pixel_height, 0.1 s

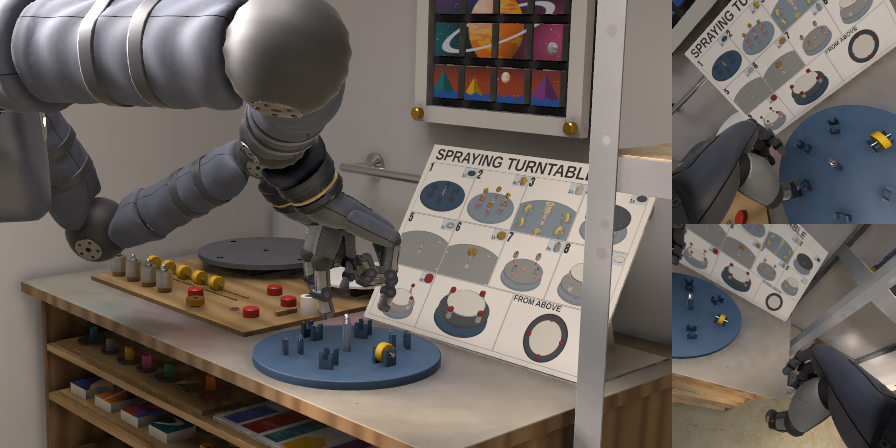R 26 309 1172, 0 100 0, 90 0 44, 36, tips 15 12 124, 15 81 125, 6 44 74, -10 40 66, -21 39 60. L -4 369 1498, 0 100 0, -76 0 -65, 24, tips 15 -20 124, 15 -74 125, 6 -44 74, -10 -40 66, -21 -39 59. Base. Camera 461, 0 18 98, 100 -1 0

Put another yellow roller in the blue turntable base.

R355302151500500500501t500500500i500500500m500500499r500500500l500500500 L310276092500500500499t500500500i500501500m500500500r500500500l500501501 B500500500
